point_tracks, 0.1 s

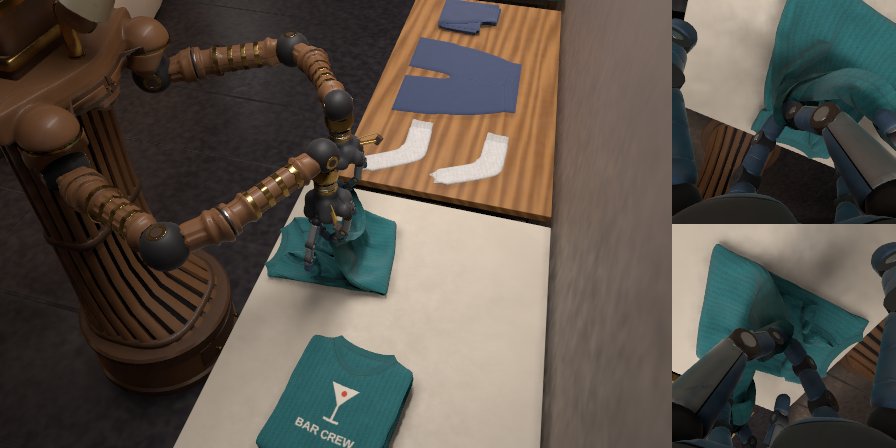R -12 37 1552, 7 70 71, -85 -33 41, 0, tips 0 -7 180, 115 0 177, 0 11 177, -115 0 177. L 25 -113 1698, 7 71 71, 85 33 -41, 0, tips 0 8 180, 115 0 177, 0 -10 177, -116 0 177. Base. Camera 2131, 0 -70 -72
0: (327.1, 204.4, 1.467)
1: (333.8, 237.7, 1.548)
2: (327.6, 235.2, 1.556)
3: (0.000, -0.007, 0.180)
4: (0.115, 0.000, 0.177)
5: (0.000, 0.011, 0.177)
6: (-0.115, 0.000, 0.177)
10: (340.8, 153.1, 1.613)
11: (346.2, 186.0, 1.694)
12: (340.5, 184.0, 1.702)
13: (0.000, 0.008, 0.180)
14: (0.115, 0.000, 0.177)
15: (0.000, -0.010, 0.177)
16: (-0.116, 0.000, 0.177)
base: (0.000, 0.000, 0.000)

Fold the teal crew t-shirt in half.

0: (320.0, 207.2, 1.479)
1: (326.6, 240.1, 1.560)
2: (320.3, 237.6, 1.568)
3: (0.000, 0.021, 0.160)
5: (0.000, -0.023, 0.151)
10: (334.3, 156.0, 1.625)
11: (339.6, 188.6, 1.705)
12: (333.9, 186.5, 1.714)
13: (0.000, -0.021, 0.159)
15: (0.000, 0.024, 0.151)
